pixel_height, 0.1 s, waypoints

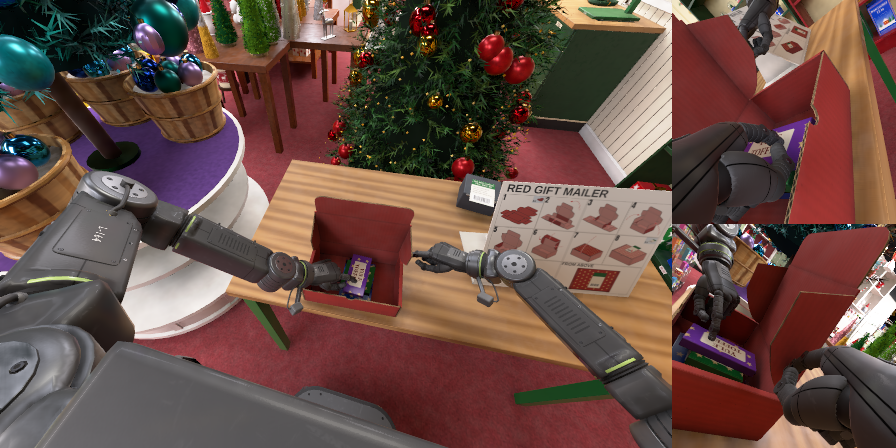R 226 585 317, -37 92 14, -72 -38 58, 0, tips 27 66 79, 21 90 102, 4 34 54, -9 32 50, -18 31 46. L -4 643 291, 20 98 5, -90 20 -39, 0, tips 28 -65 79, 24 -95 101, 5 -34 54, -8 -32 49, -19 -32 46. Base. Head 15 52. Camera 683, 0 78 62, 100 0 0

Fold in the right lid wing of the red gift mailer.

R415266100500499500500t501500501i503502499m500499500r500499500l500500500 L334287037499500501500t500500500i499508503m500500500r500500500l501500500 B500500500 E498500
